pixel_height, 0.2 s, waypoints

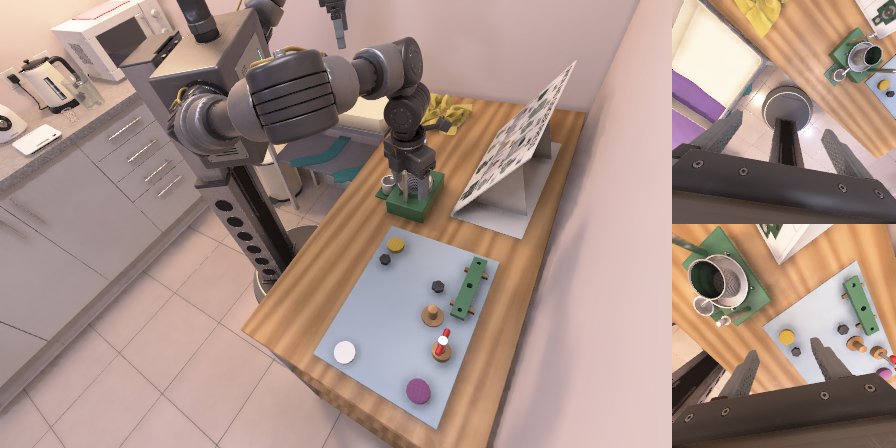R 67 555 555, 0 100 0, 59 0 -81, 72. L -51 353 972, 0 100 0, -7 0 -100, 110. Camera 766, -15 76 64, 98 19 0

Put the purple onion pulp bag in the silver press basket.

R407208198500500500497 L342033413500500500500
